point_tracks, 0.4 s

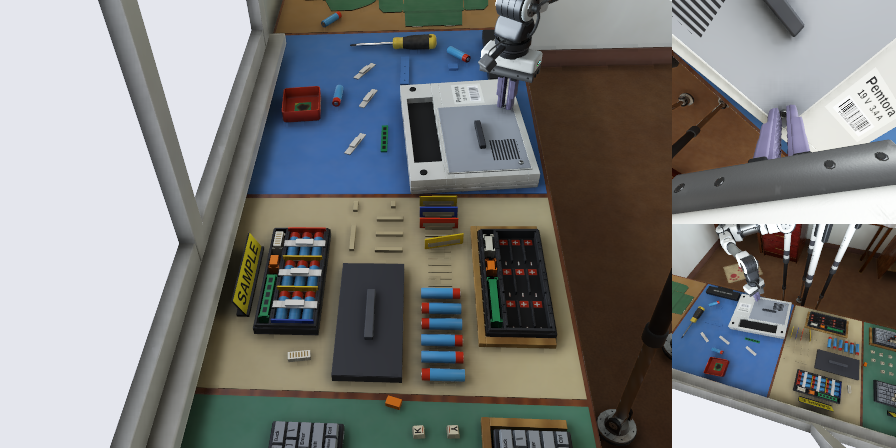R 356 -256 1472, 7 72 69, -85 -32 41, 8. Base. Camera 1679, -8 -72 -69
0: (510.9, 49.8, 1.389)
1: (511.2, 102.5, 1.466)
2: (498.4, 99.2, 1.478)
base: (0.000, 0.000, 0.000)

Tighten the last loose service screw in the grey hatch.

0: (510.7, 49.9, 1.389)
1: (514.9, 103.1, 1.464)
2: (494.9, 98.5, 1.480)
